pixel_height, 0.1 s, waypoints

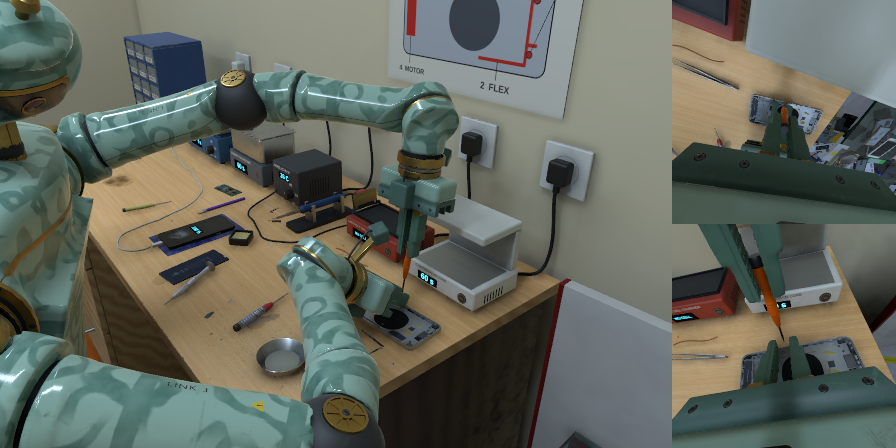R 84 505 725, 60 58 55, 68 -1 -74, 16. L 104 427 742, -10 99 -9, 68 0 -73, 10. Base. Camera 529, -1 46 89, 100 2 0

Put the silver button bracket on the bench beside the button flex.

R394297020500501500500 L407247101499500500491 B500500501
